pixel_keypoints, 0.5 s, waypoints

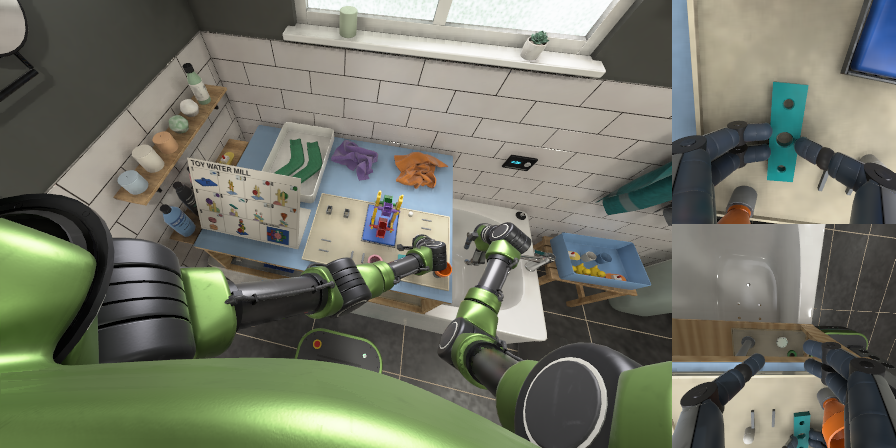R 493 110 929, 0 56 83, -7 83 -56, 42, tips 0 -30 145, 12 29 146, -12 29 147. L 296 139 967, 0 48 88, 13 -87 48, 21, tips 0 19 128, 12 -20 130, -12 -20 130. Base. Camera 929, 0 -48 -88

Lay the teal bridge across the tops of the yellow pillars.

R647518500630534497633552504t500500500i500500500m500500500 L583534507574542511574563502t500510502i500492500m500492500 B500500500
